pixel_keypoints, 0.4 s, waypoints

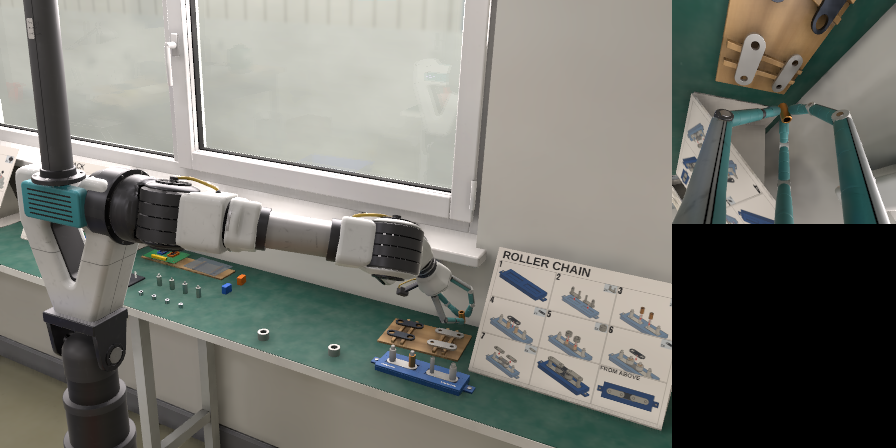R 314 228 1711, 52 62 59, 33 -78 53, 12, tips 0 -13 199, 13 7 199, -9 5 199. Base. Camera 893, 1 -94 -35

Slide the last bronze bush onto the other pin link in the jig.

R583602449599661445603652441t500505499i491495496m507498497 B500501500
